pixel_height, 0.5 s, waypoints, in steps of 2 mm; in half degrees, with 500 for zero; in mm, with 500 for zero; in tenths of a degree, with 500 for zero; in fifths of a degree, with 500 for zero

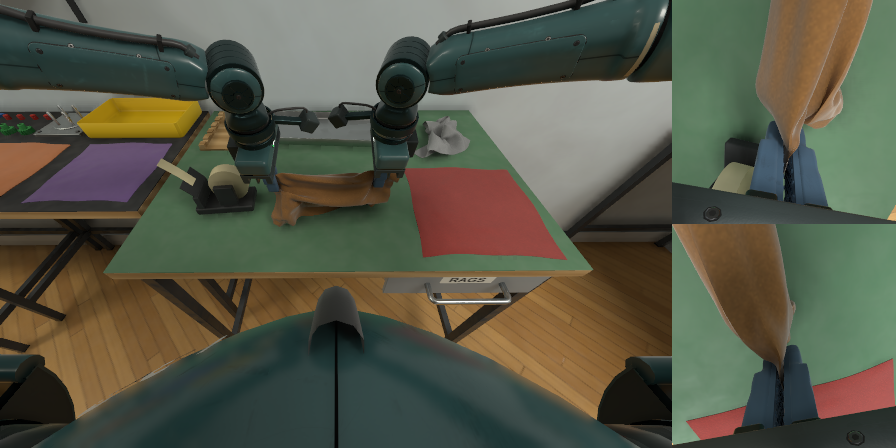R 86 313 380, 0 98 21, 0 -21 98, 3. L -124 312 367, -1 97 22, -1 22 -97, 4. Base. Head 0 50. Camera 1226, 0 77 64, 100 0 0

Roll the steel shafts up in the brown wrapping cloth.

R377193445505500499501 L273198446504500499496 E501500
